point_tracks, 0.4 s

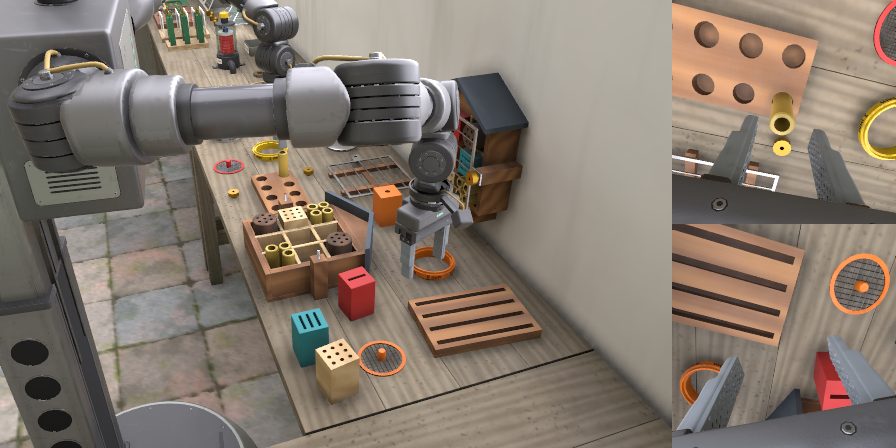R 154 64 1081, 0 84 54, -73 37 -57, 74. L -143 -215 1563, 0 84 54, -34 -51 79, 45. Base. Camera 1585, 0 -84 -54
0: (427.9, 200.8, 1.016)
1: (439.5, 249.2, 1.108)
2: (404.5, 270.7, 1.054)
10: (276.3, 93.1, 1.498)
11: (275.3, 133.2, 1.588)
12: (282.2, 143.4, 1.537)
base: (0.000, 0.000, 0.000)

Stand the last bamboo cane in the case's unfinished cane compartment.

0: (427.7, 200.8, 1.016)
1: (439.4, 249.2, 1.108)
2: (404.4, 270.7, 1.054)
10: (276.2, 95.1, 1.500)
11: (275.4, 135.1, 1.591)
12: (282.1, 145.3, 1.539)
